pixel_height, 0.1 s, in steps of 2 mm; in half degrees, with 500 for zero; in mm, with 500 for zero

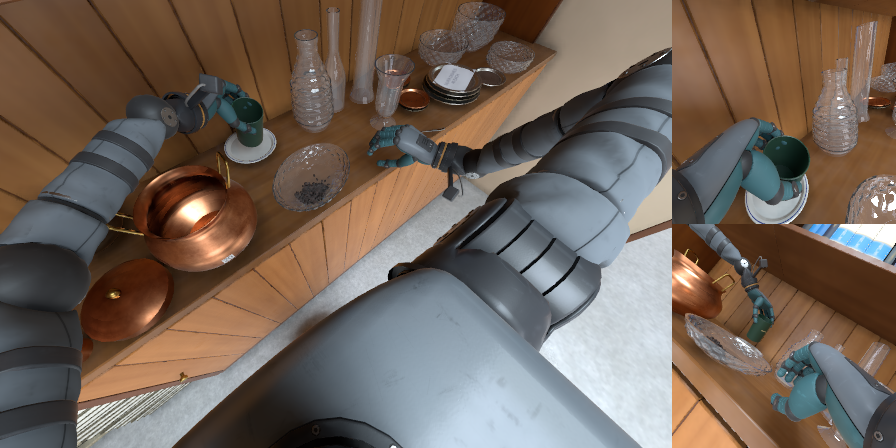R 105 423 424, -66 68 31, -62 -73 29, 26, tips 15 27 124, 21 68 125, 4 67 125, -12 68 122, -27 70 109. L -207 346 476, 42 82 38, 23 31 -92, 59, tips 16 -11 125, 22 -84 125, 4 -85 125, -13 -83 122, -28 -79 109. Camera 1283, 0 88 47, 100 0 0

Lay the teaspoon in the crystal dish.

R386145428490512493499t500501500m500500500r500500500l500500500 L244114468497485490485t502463492i499519498m501513498r500505500l500500500
